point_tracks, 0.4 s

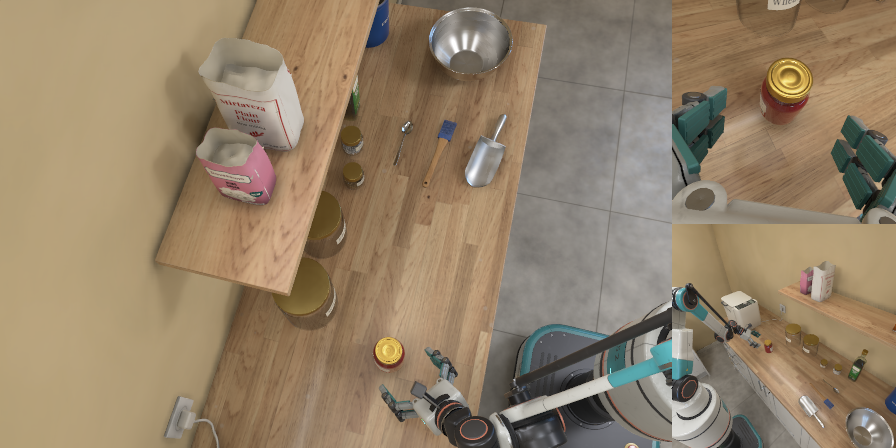R 156 320 1231, -36 -25 90, 79 -60 15, 113. Camera 1398, -10 -37 -92
0: (437.6, 403.6, 1.123)
1: (384.0, 393.9, 1.221)
2: (432.1, 354.0, 1.241)

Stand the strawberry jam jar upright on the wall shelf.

0: (423.5, 389.8, 1.171)
1: (373.1, 381.6, 1.269)
2: (419.5, 343.4, 1.289)
